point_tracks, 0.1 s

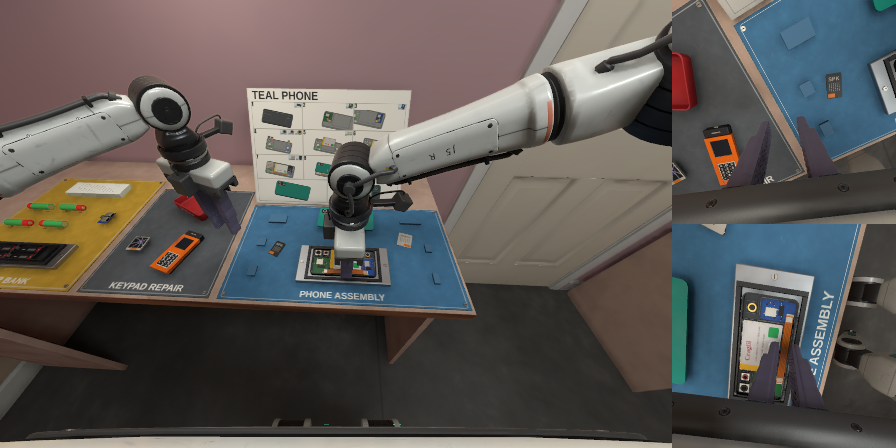R 23 99 500, 0 66 75, -4 75 -66, 15. L -251 2 513, 0 67 74, 92 28 -26, 36. Base. Head 0 48. Camera 471, 0 -67 -74
0: (347.7, 233.5, 0.410)
1: (345.4, 260.6, 0.511)
2: (345.2, 274.4, 0.488)
10: (202.3, 181.4, 0.424)
11: (235.4, 227.2, 0.506)
12: (215.9, 220.3, 0.520)
base: (0.000, 0.000, 0.000)
head: (0.001, 0.838)

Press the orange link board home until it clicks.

0: (347.2, 236.2, 0.402)
1: (345.1, 259.1, 0.508)
2: (344.9, 273.4, 0.487)
10: (202.3, 181.5, 0.424)
11: (235.5, 227.3, 0.506)
12: (215.9, 220.4, 0.520)
